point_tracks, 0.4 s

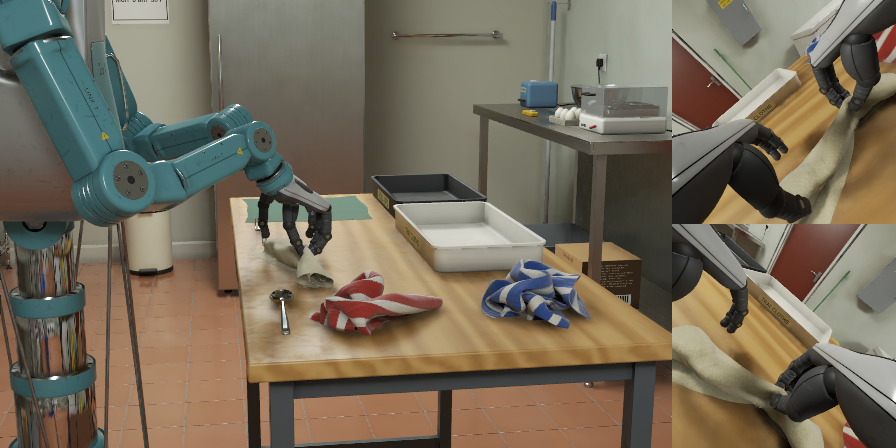R -52 45 1662, -3 95 31, 95 -7 29, 0, tips 16 40 123, 21 55 124, 4 50 125. L -90 13 1792, 0 99 12, -100 1 -8, 66, tips 15 -6 124, 22 -87 125, 4 -87 125. Base. Camera 437, -1 -98 -21
0: (306.4, 182.1, 1.624)
1: (299.6, 249.0, 1.659)
2: (310.6, 248.2, 1.665)
3: (0.016, 0.040, 0.123)
4: (0.021, 0.055, 0.124)
5: (0.004, 0.050, 0.125)
10: (286.2, 166.1, 1.778)
11: (263.8, 230.4, 1.789)
12: (309.8, 229.8, 1.795)
13: (0.015, -0.006, 0.124)
14: (0.022, -0.087, 0.125)
15: (0.004, -0.087, 0.125)
base: (0.000, 0.000, 0.000)

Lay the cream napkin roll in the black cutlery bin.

0: (306.3, 182.1, 1.624)
1: (299.5, 249.0, 1.659)
2: (310.6, 248.2, 1.665)
3: (0.016, 0.049, 0.120)
4: (0.021, 0.051, 0.122)
5: (0.004, 0.045, 0.123)
10: (280.9, 165.0, 1.783)
11: (259.2, 229.5, 1.792)
12: (305.1, 227.9, 1.806)
14: (0.022, -0.088, 0.125)
15: (0.004, -0.088, 0.125)
